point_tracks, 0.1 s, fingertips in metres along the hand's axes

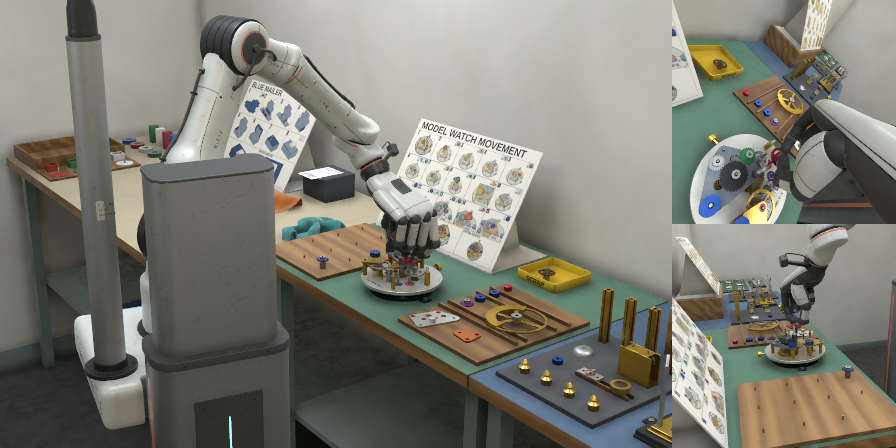R 159 75 2120, 0 94 33, 77 21 -61, 0, tips 24 52 155, 26 78 157, 10 64 89, -15 61 79, -32 60 72. Base. Camera 872, 0 -94 -34
0: (410.5, 205.1, 2.080)
1: (405.3, 257.1, 2.126)
2: (412.9, 259.3, 2.114)
3 thumb: (0.024, 0.052, 0.155)
4 index: (0.026, 0.078, 0.157)
5 middle: (0.010, 0.064, 0.089)
6 ring: (-0.015, 0.061, 0.079)
7 little: (-0.032, 0.060, 0.072)
base: (0.000, 0.000, 0.000)

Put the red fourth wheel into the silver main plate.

0: (410.3, 205.7, 2.081)
1: (405.2, 257.8, 2.127)
2: (412.9, 260.0, 2.114)
3 thumb: (0.025, 0.060, 0.151)
4 index: (0.027, 0.071, 0.153)
5 middle: (0.009, 0.064, 0.089)
6 ring: (-0.015, 0.062, 0.079)
7 little: (-0.031, 0.060, 0.072)
